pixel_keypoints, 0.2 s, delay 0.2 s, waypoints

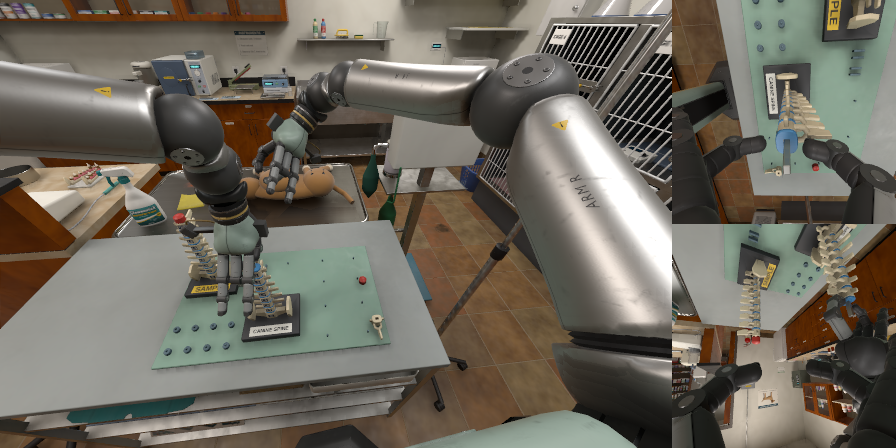R -174 -108 518, -64 76 13, 54 56 -63, 42, tips 0 -31 129, 23 102 129, 0 29 131, -23 101 131. L -178 96 480, 0 76 65, 2 -65 76, 34, tips 0 27 129, 23 -100 132, 0 -25 131, -23 -100 132. Base. Camera 635, 0 -74 -67

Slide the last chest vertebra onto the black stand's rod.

R456367500419420504429439495t500499500i500500500m500500500r500502498 L400502501420549506411583496t500500500i500497498m500500500r500496496 B500501500
